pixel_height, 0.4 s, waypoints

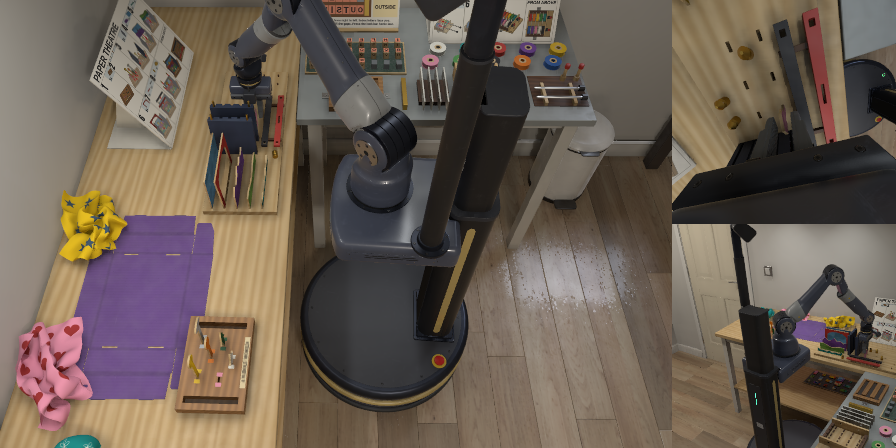R -236 1223 1211, 0 100 -1, 100 0 -2, 22. Base. Camera 1293, 0 83 56, 100 0 0

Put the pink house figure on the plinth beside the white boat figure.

R254112070500500500478 B500500500
